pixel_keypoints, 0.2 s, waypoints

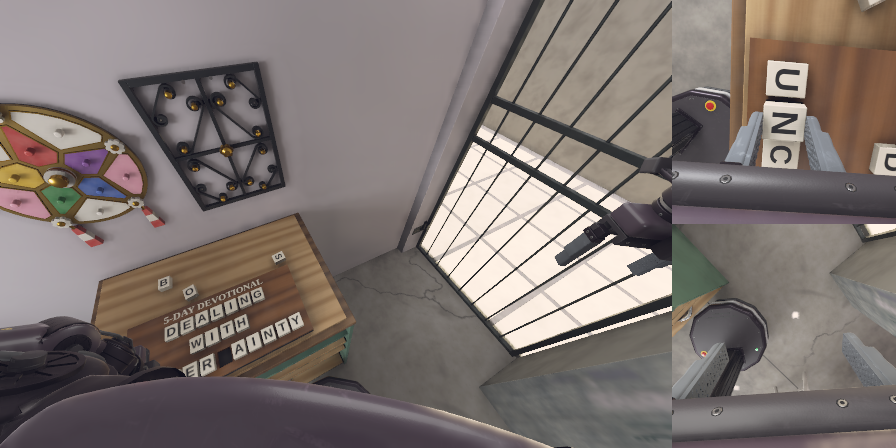R 467 68 395, 0 65 76, 99 12 -10, 110. L -440 387 528, -18 70 69, -44 -68 58, 39. Base. Camera 725, 0 -65 -76

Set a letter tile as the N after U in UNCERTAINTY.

R841488501722549501803564501 L294726518317727509316761521 B500500500
